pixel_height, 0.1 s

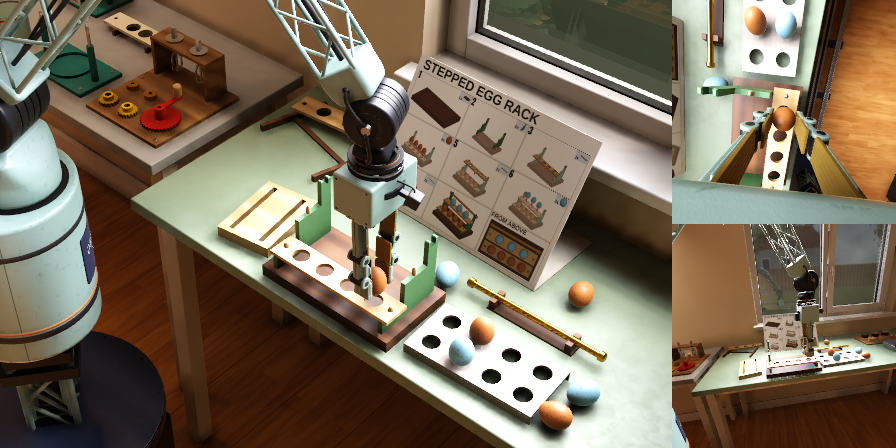R 72 1276 1358, 1 100 -1, -66 0 -75, 42. Base. Camera 1390, 0 65 76, 100 -1 0

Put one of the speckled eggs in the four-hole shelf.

R372282100501500501498 B500500500
